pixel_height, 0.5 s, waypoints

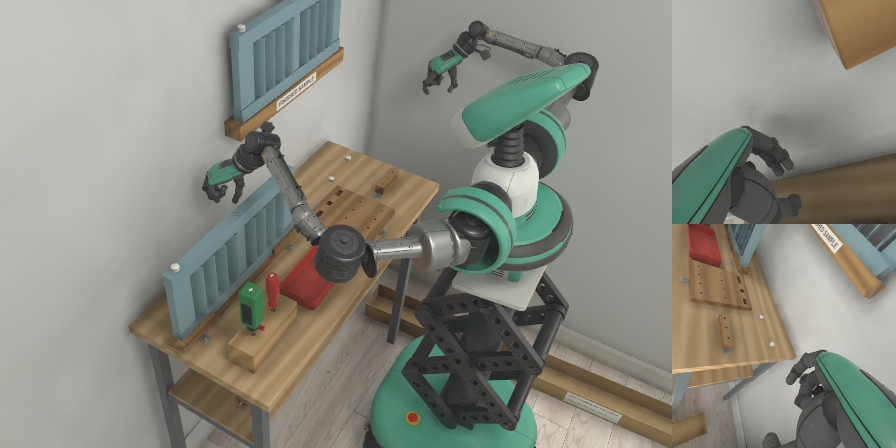R 388 1064 1801, 0 100 1, -96 0 -26, 41, tips 16 9 116, 15 85 118, 6 43 74, -9 40 66, -21 39 59. L -213 1056 1232, 1 100 0, 98 -1 -20, 28, tips 15 -25 124, 23 -68 126, 6 -68 125, -10 -40 66, -22 -39 59. Base. Camera 1291, 4 68 74, 100 -6 0

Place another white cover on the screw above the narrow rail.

R437091228500500500499t500500500m500500500r500500500l500500500 L265175176501513500500t500500500i500500500m501500500r500500499l500500500 B500500500
